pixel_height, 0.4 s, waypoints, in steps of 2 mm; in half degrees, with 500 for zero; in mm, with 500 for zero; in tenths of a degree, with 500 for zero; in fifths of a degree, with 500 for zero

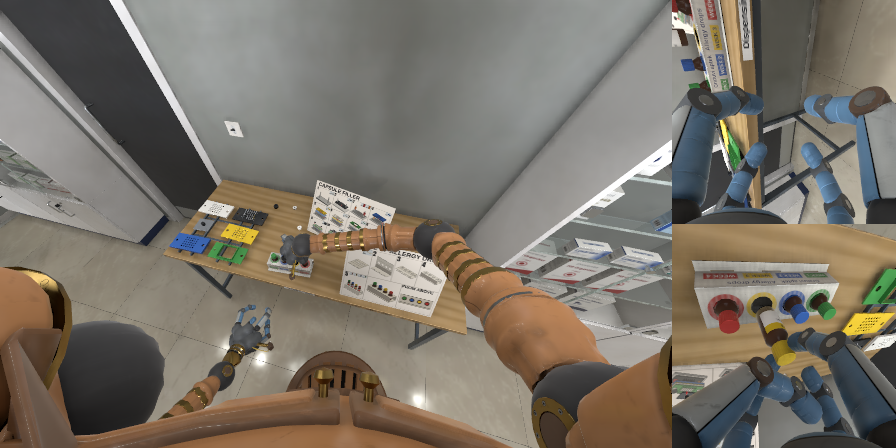R -201 913 507, -32 87 38, -56 -50 66, 0, tips 0 34 122, 20 0 181, 0 45 179, -19 0 180. L -337 1046 262, 13 57 81, 64 58 -51, 70, tips 0 45 179, 45 0 178, 0 -45 179, -44 0 179. Base. Head 4 54. Camera 1858, 0 81 59, 100 0 0

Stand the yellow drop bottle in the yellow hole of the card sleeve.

R291252469500500500501t500500500i488500494m500500500r511500495 L259315406500500500501t500500500i500500500m500500500r500500500 B500500500 E496501
